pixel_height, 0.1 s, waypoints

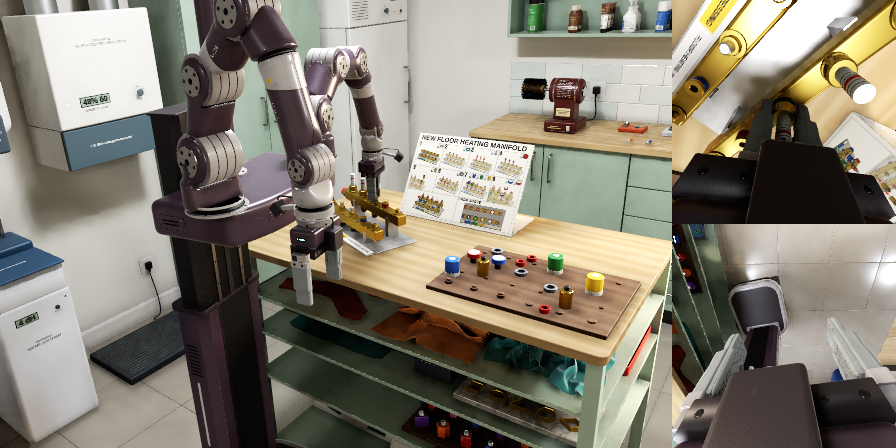R -58 490 945, 0 100 0, -48 0 -88, 94. L 89 639 1859, 0 100 0, 41 0 91, 26. Base. Camera 759, -2 37 93, 100 6 0

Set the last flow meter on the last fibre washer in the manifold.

R319283269 L373194118501555501474 B499500500
